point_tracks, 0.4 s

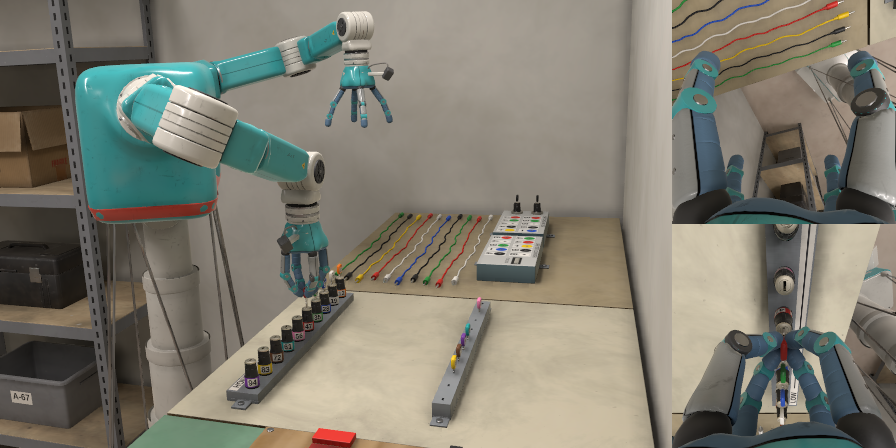R -54 117 1282, 3 97 23, -46 -19 87, 7, tips 0 -10 122, 10 0 122, 0 10 122, -10 0 122. L 54 -245 1701, 5 97 23, 13 22 -97, 126, tips 0 73 123, 73 0 123, 0 -73 123, -73 0 123. Base. Camera 498, -5 -97 -23
0: (301.9, 223.1, 1.255)
1: (308.1, 290.7, 1.271)
2: (301.8, 286.7, 1.294)
3: (0.000, -0.010, 0.122)
4: (0.010, 0.000, 0.122)
5: (0.000, 0.010, 0.122)
6: (-0.010, 0.000, 0.122)
10: (355.9, 67.4, 1.673)
11: (363.2, 121.9, 1.631)
12: (353.1, 116.8, 1.772)
13: (0.000, 0.073, 0.123)
14: (0.073, 0.000, 0.123)
15: (0.000, -0.073, 0.123)
16: (-0.073, 0.000, 0.123)
base: (0.000, 0.000, 0.000)

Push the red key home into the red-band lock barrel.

0: (302.4, 230.6, 1.259)
1: (307.7, 297.5, 1.277)
2: (303.0, 294.4, 1.294)
3: (0.000, -0.004, 0.119)
4: (0.002, -0.001, 0.118)
5: (-0.001, 0.001, 0.118)
6: (-0.002, -0.001, 0.118)
10: (355.8, 67.3, 1.673)
11: (363.3, 121.9, 1.630)
12: (353.1, 116.8, 1.772)
